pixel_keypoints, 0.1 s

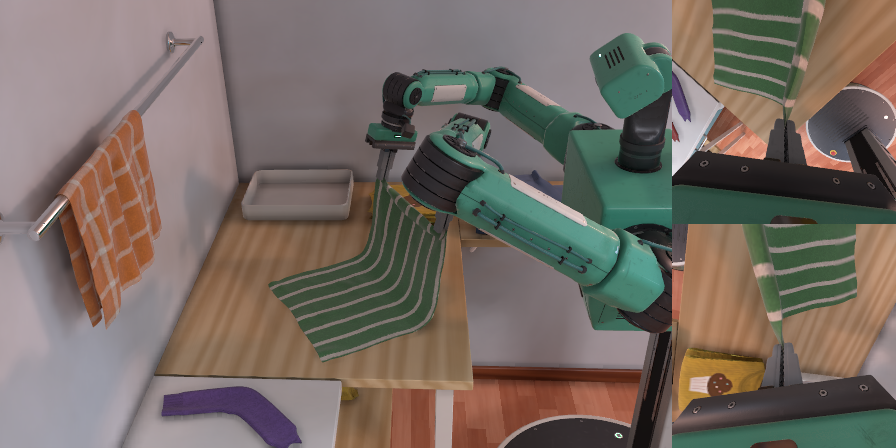R 112 -120 1749, -19 89 41, -90 1 -44, 2. L 222 5 1533, -20 89 41, 89 -1 45, 2. Base. Camera 1807, -6 -86 -51

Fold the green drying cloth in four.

R557355501549426500543425502 L618425501608503500601503502 B500500500
